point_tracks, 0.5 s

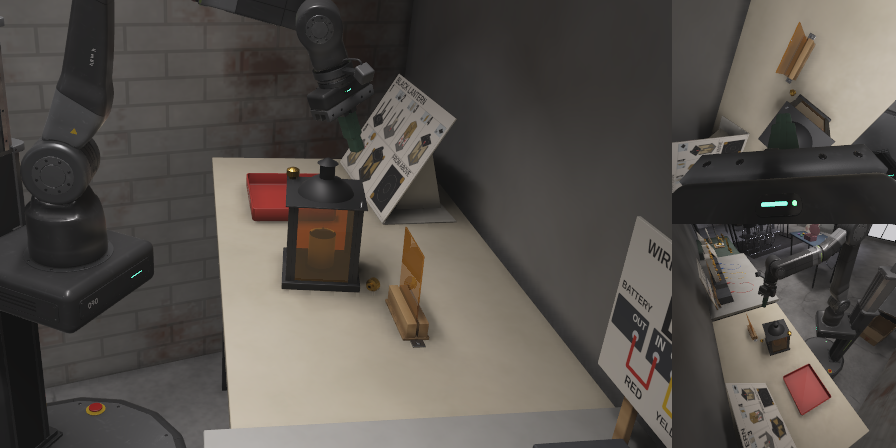R 35 -143 1332, 28 83 47, -70 52 -49, 0. Base. Camera 738, 8 -91 -42
0: (335.8, 81.3, 1.275)
1: (358.5, 140.7, 1.337)
2: (350.9, 145.9, 1.327)
base: (0.000, 0.000, 0.000)

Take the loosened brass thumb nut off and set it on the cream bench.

0: (338.5, 82.2, 1.279)
1: (360.8, 141.6, 1.341)
2: (353.2, 146.7, 1.331)
base: (0.057, 0.089, 0.000)
